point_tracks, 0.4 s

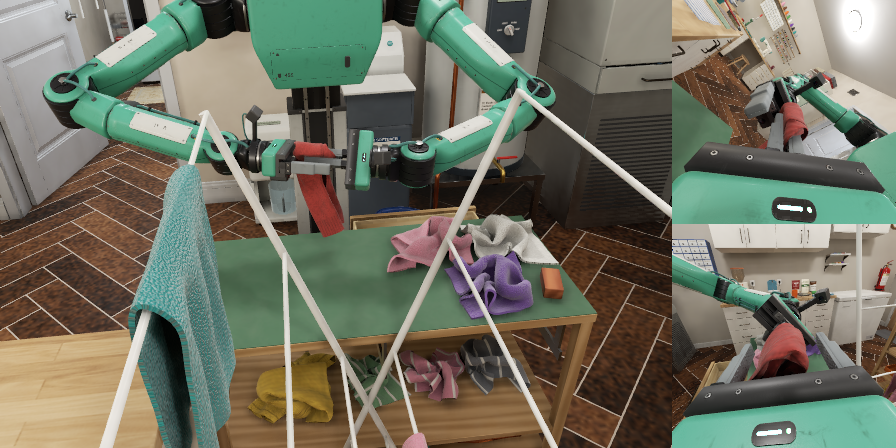R -18 -126 1076, 99 8 -9, -11 40 -91, 92. L -50 -134 1070, -99 -8 8, 9 -99 14, 4. Base. Camera 1531, -4 -85 -53
0: (267.1, 155.7, 1.086)
1: (329.4, 152.3, 1.126)
2: (322.2, 168.8, 1.025)
10: (370.2, 160.3, 1.060)
11: (310.5, 150.1, 1.072)
12: (309.4, 161.6, 1.068)
base: (0.000, 0.000, 0.000)

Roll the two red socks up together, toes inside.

0: (266.7, 155.7, 1.085)
1: (328.5, 161.7, 1.128)
2: (322.8, 158.1, 1.021)
10: (370.1, 160.2, 1.060)
11: (310.4, 150.9, 1.071)
12: (309.4, 160.7, 1.069)
